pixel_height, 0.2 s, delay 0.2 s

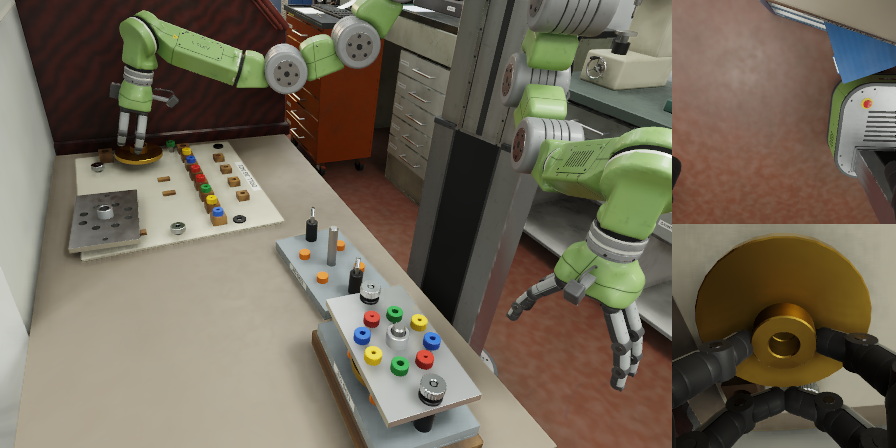R -458 456 1025, -25 96 -9, 35 0 -94, 31, tips 18 -23 146, 18 24 147, -18 6 141, -18 -6 141. L 349 446 450, 0 100 0, -64 0 77, 126, tips 18 74 147, 18 -74 147, -18 -74 147, -18 74 147. Base. Camera 520, 4 53 84, 100 -7 0

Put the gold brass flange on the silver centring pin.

R129140071500500500485t500524490i500465484m500486493r500514493 L568337073500500500500 B500500500
